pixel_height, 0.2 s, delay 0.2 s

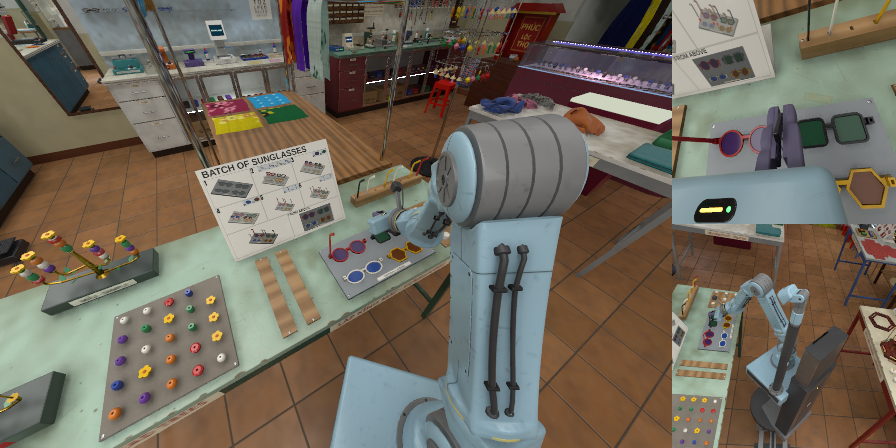R 134 489 516, -43 50 76, 87 0 49, 3. Base. Head 15 46. Camera 613, 0 72 70, 100 0 0

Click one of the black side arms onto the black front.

R377214122499500500497 B500500500 E499500
